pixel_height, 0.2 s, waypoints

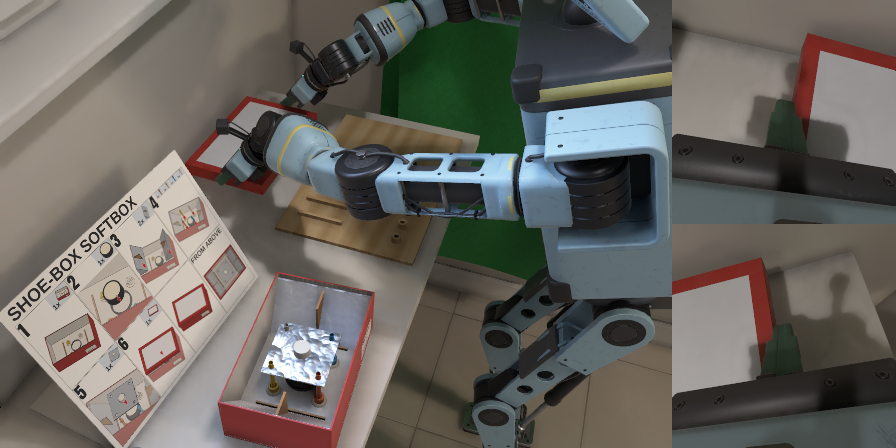R -123 961 1437, -62 74 27, 39 -1 92, 0. L -240 960 1155, -62 75 24, 37 2 93, 0. Base. Camera 1027, 0 69 73, 100 0 0

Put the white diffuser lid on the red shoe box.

R285091113499499500501 L225162115501501499500 B500500500
